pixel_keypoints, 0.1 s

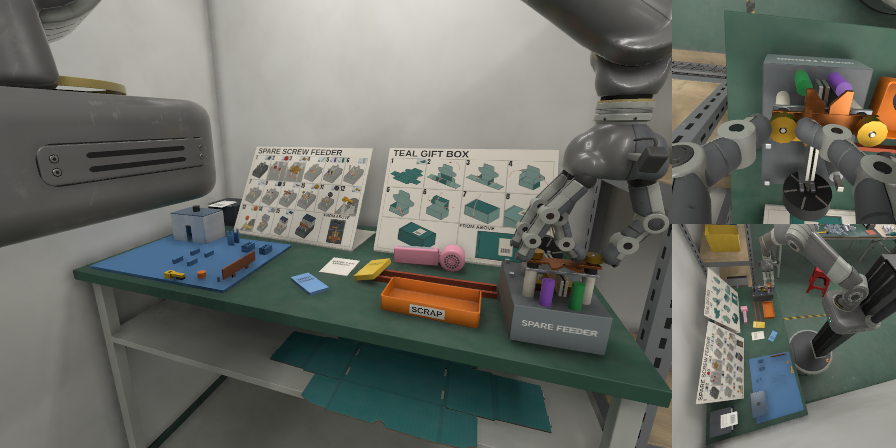R 375 36 503, 1 96 28, -95 -8 31, 18, tips 0 -23 176, 30 94 176, 0 19 178, -30 94 176. Base. Camera 1130, -1 -96 -27

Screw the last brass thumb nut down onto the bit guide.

R771410501765535504746533494t500505498i500501500m500493498r500500500 B500500500
